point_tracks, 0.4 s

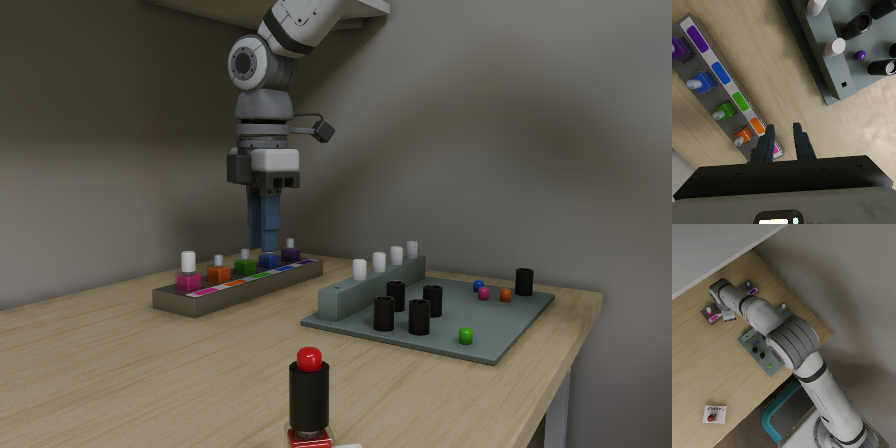R -96 22 761, -1 99 15, 55 13 -82, 25. Camera 225, 1 -99 -14
0: (262.2, 148.0, 0.743)
1: (255.0, 236.9, 0.779)
2: (270.5, 242.1, 0.742)

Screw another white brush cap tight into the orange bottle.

0: (320.3, 151.3, 0.740)
1: (307.4, 241.1, 0.772)
2: (333.2, 245.3, 0.743)
